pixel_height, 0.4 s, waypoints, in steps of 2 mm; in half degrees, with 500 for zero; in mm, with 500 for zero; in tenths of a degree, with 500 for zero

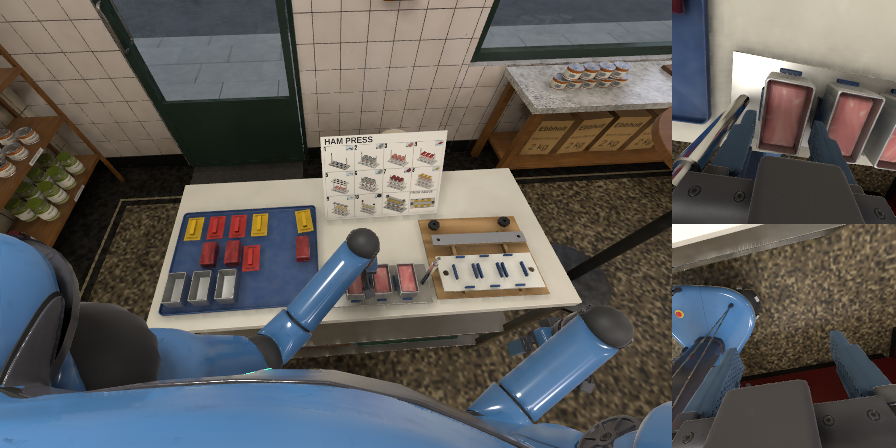R 490 762 127, 0 100 0, 100 0 5, 94. L 58 786 333, -1 100 9, 100 1 4, 57. Base. Camera 1744, 0 84 55, 100 0 0

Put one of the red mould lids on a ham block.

R532347491 L347253502496496506473 B500500500
